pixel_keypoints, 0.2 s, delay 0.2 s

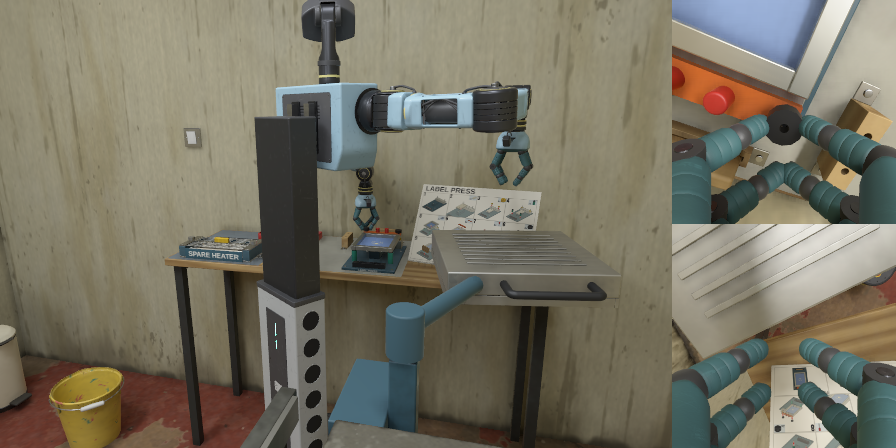R 486 -123 1309, 2 97 25, -85 -12 51, 21, tips 19 -18 131, 19 18 131, -19 18 131, -19 -18 131. L 121 9 1913, 2 97 25, -100 5 -9, 18, tips 19 17 129, 19 -17 130, -19 -5 126, -19 5 126. Base. Camera 1426, -2 -97 -25

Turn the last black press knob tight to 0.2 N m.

R675368500678433502666432499t500501500i500500500m500500500r500501500 L525459498522503490530500505t500505500i500494501m500495500r500506501 B500500500
